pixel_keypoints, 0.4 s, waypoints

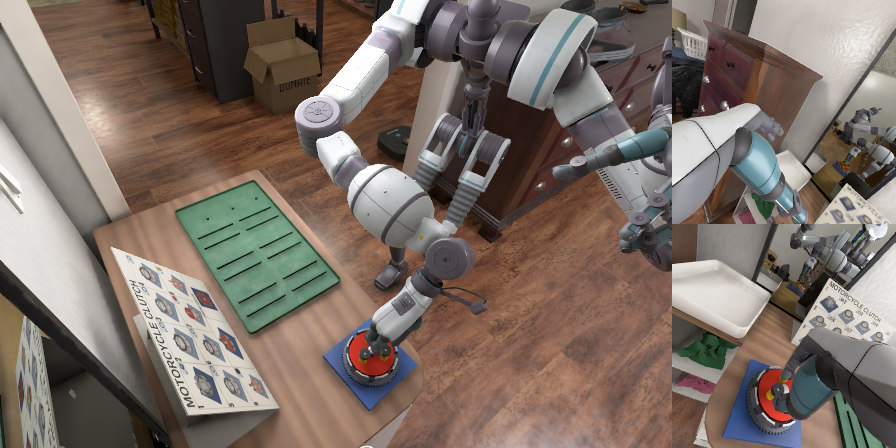R 114 268 835, -9 69 72, -87 30 -39, 14, tips 21 34 153, 23 82 155, 9 54 93. L 363 -34 524, -84 48 24, -17 -66 73, 119, tips 21 14 152, 30 -130 154, 6 -130 154. Base. Camera 899, 5 -68 -73

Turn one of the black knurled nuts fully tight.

R555633489549670491543683487t500499500i500499500m500500499 L847395500 B500500500
